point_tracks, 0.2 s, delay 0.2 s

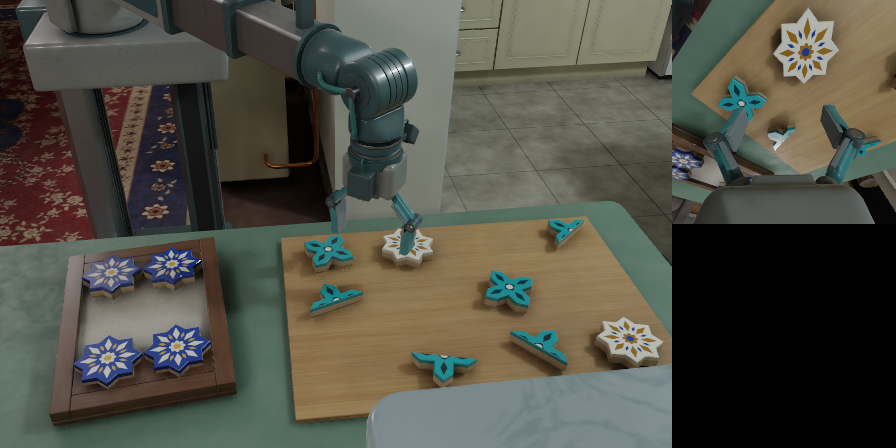R 49 19 946, 0 81 58, 88 28 -39, 91. Camera 637, 0 -81 -59
0: (374.0, 161.2, 0.876)
1: (335.6, 225.5, 0.968)
2: (408.2, 249.1, 0.924)

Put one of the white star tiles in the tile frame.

0: (413.5, 153.2, 0.913)
1: (373.0, 215.9, 1.005)
2: (444.6, 237.9, 0.962)
